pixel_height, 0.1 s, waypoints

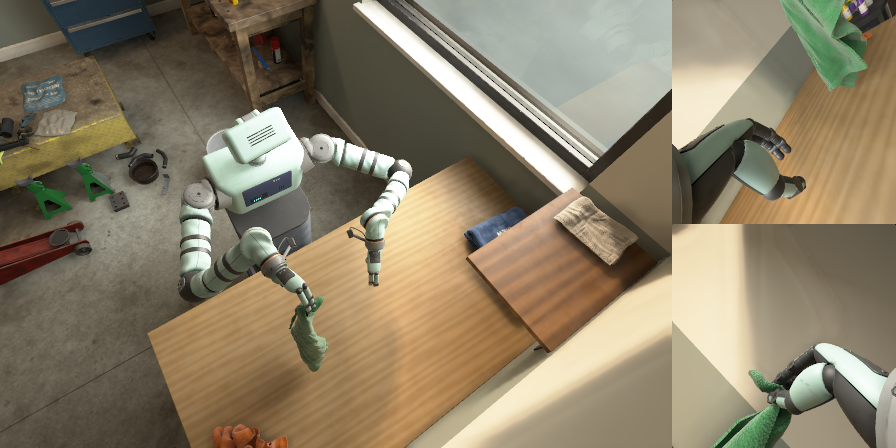R -39 851 241, 47 69 -55, 45 -72 -52, 1, tips 12 28 105, 18 41 105, 3 42 107. L 148 1145 428, 1 99 -17, -10 17 98, 34, tips 12 -16 104, 18 -62 106, 3 -63 105. Base. Camera 1342, 2 88 48, 100 -3 0

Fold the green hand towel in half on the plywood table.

R305291545501500501499t504529487i498482490m502487492 L370276196499500500501i500500500m500499500 B500500501
